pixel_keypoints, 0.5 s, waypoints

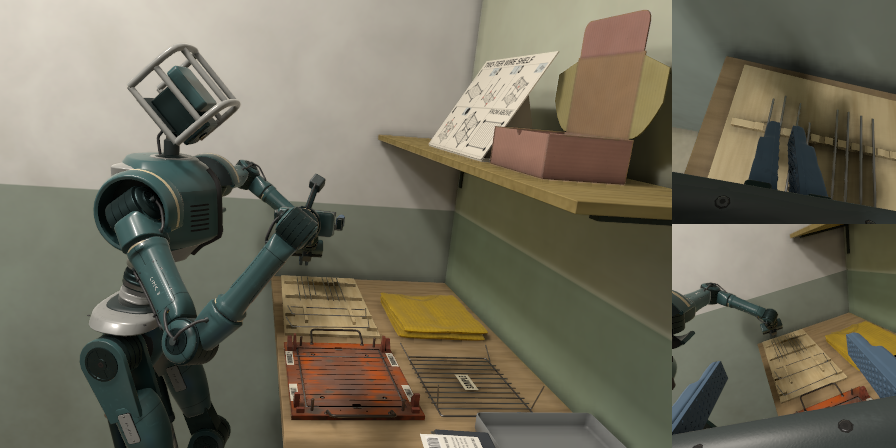R -49 -16 1223, 11 -11 99, 99 11 -9, 110. L -118 137 2063, -15 55 82, 99 6 14, 10. Base. Camera 691, 9 -97 -21

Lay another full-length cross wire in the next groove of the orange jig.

R468497500 L470555512471582509461581509 B500500500
